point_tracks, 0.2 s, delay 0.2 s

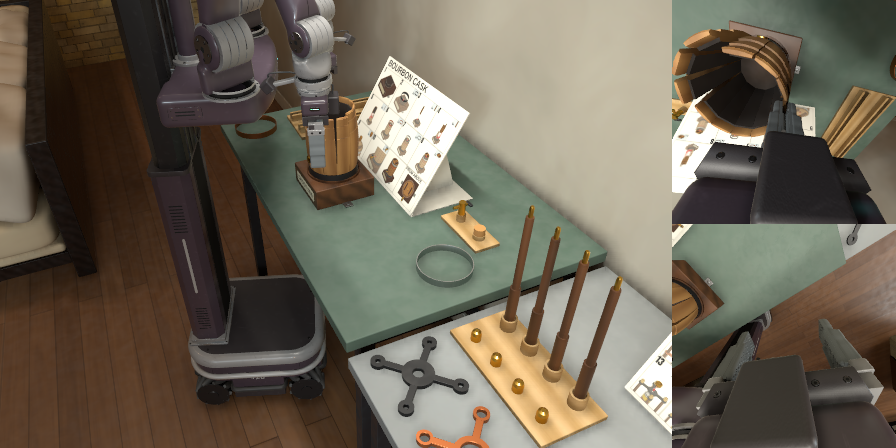R -37 -152 1159, 4 80 60, 4 60 -80, 94. L -33 -339 1529, 4 80 60, -40 -54 74, 6. Base. Camera 1684, -4 -80 -60
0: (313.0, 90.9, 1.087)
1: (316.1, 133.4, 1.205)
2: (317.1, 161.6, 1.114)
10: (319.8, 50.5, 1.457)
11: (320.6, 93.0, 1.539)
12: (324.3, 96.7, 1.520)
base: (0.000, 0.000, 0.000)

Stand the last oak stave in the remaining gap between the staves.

0: (313.0, 90.8, 1.087)
1: (316.0, 133.3, 1.205)
2: (317.0, 161.5, 1.114)
10: (319.8, 50.7, 1.457)
11: (319.9, 92.5, 1.543)
12: (325.1, 97.6, 1.516)
